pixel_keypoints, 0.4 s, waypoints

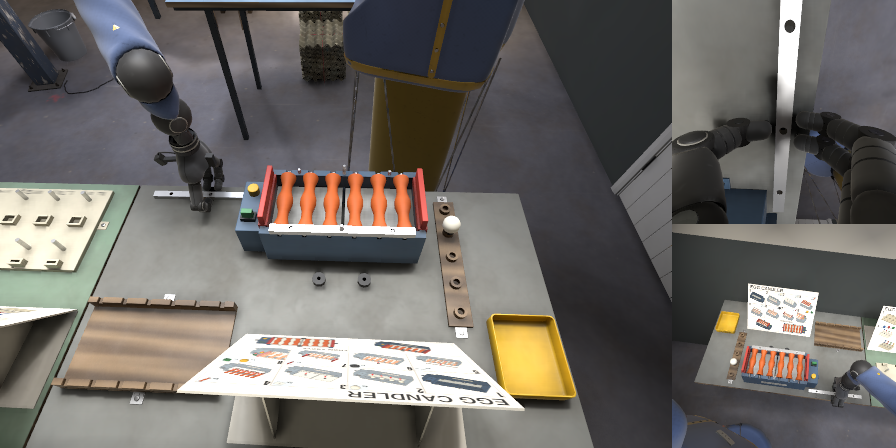R -326 -73 957, 2 55 83, 4 -83 55, 27, tips 0 -26 159, 15 23 160, -15 23 160. Base. Camera 1570, -2 -56 -83

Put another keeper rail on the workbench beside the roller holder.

R359409499372469497377445501t500498500i500503500m500502500 B500500500
